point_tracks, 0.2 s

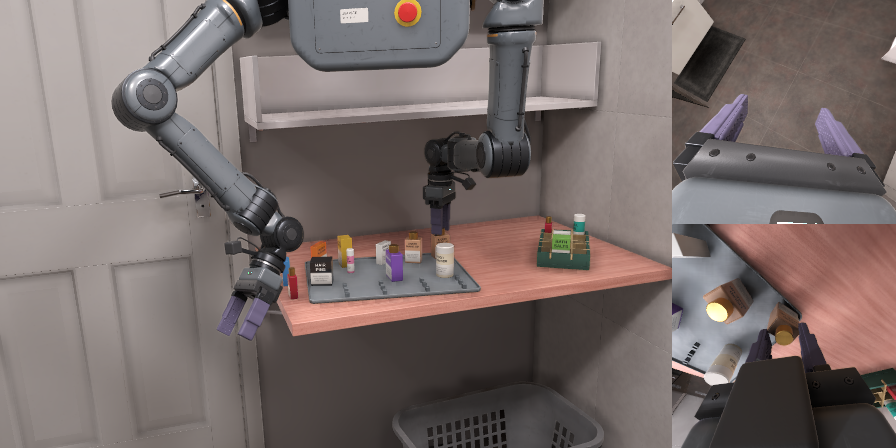R 285 10 1677, 4 97 25, 53 -24 82, 40. L -190 201 1169, -39 86 -32, -54 7 84, 94. Base. Camera 536, -4 -97 -25
0: (439.7, 183.6, 1.647)
1: (435.2, 229.5, 1.653)
2: (443.8, 224.2, 1.702)
10: (262.1, 272.5, 1.207)
11: (223.6, 326.4, 1.217)
12: (247.5, 331.0, 1.121)
base: (0.000, 0.000, 0.000)

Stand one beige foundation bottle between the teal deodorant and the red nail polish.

0: (439.9, 184.7, 1.647)
1: (435.3, 230.6, 1.653)
2: (443.9, 225.2, 1.702)
10: (262.1, 272.4, 1.208)
11: (223.5, 326.3, 1.217)
12: (247.5, 331.0, 1.121)
